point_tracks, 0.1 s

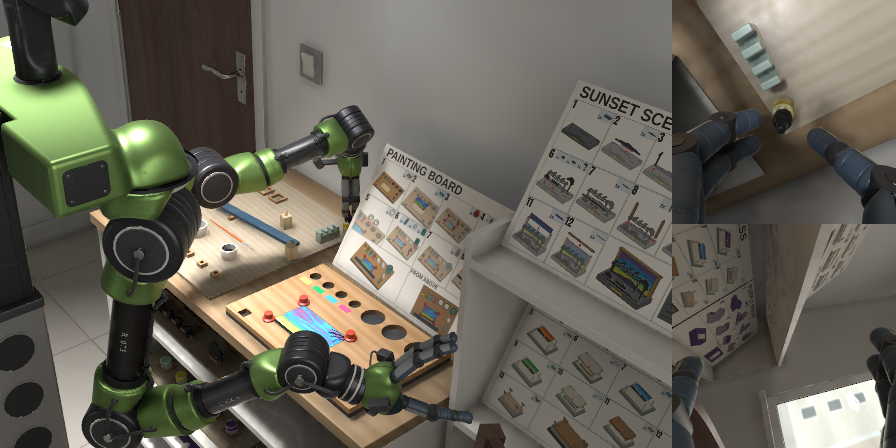R 183 241 1387, 97 -14 -21, -23 -85 -47, 126, tips 0 -75 146, 12 74 147, -12 74 147. L 31 -44 2133, -1 89 47, -6 -46 88, 36, tips 0 27 146, 12 -26 147, -12 -26 147. Base. Camera 1952, 1 -86 -51
0: (377.9, 388.5, 1.412)
1: (462.1, 415.9, 1.422)
2: (446.4, 342.7, 1.352)
3: (0.000, -0.075, 0.146)
4: (0.012, 0.074, 0.147)
5: (-0.012, 0.074, 0.147)
10: (348.8, 157.4, 2.077)
11: (347.3, 199.0, 2.157)
12: (348.9, 209.5, 2.108)
13: (0.000, 0.027, 0.146)
14: (0.012, -0.026, 0.147)
15: (-0.012, -0.026, 0.147)
base: (0.000, 0.000, 0.000)

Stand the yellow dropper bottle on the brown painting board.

0: (378.0, 388.6, 1.412)
1: (462.3, 415.9, 1.422)
2: (446.4, 342.7, 1.352)
10: (348.2, 170.9, 2.093)
11: (346.8, 212.2, 2.171)
12: (348.2, 221.9, 2.126)
13: (0.000, 0.023, 0.146)
14: (0.012, -0.021, 0.147)
15: (-0.012, -0.022, 0.147)
